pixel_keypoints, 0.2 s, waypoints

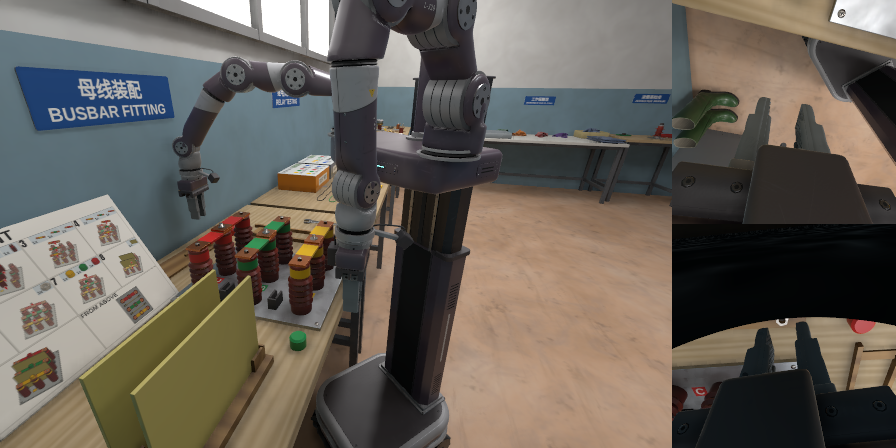R -463 -34 1049, 0 93 38, 15 -37 91, 24. L 32 146 603, -1 92 38, 22 -37 90, 27. Base. Camera 1351, 1 -92 -39

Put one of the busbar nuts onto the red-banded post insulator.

R356454527358507527366499525 L517528500 B500500500
